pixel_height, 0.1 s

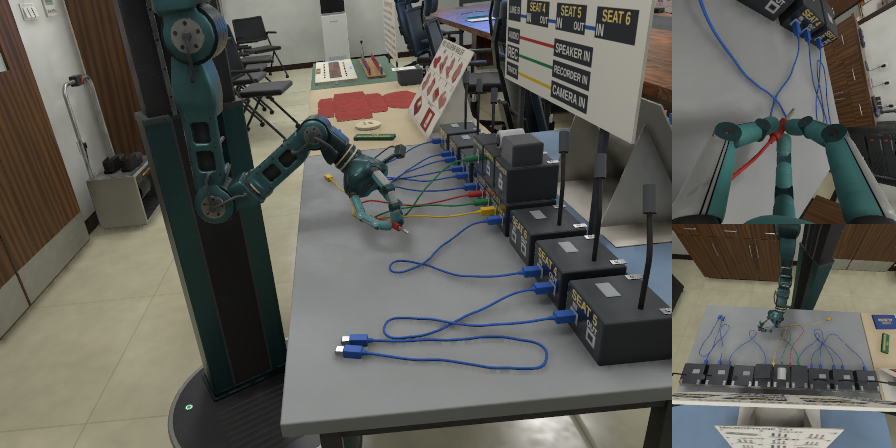R 67 435 922, 41 55 -73, -62 -42 -67, 10, tips 0 -16 152, 9 5 150, -13 7 151. Base. Camera 508, -4 43 90, 99 10 0

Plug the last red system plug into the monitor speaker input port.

R403215081500481500490t500504499i500500500m504498498 B500500500
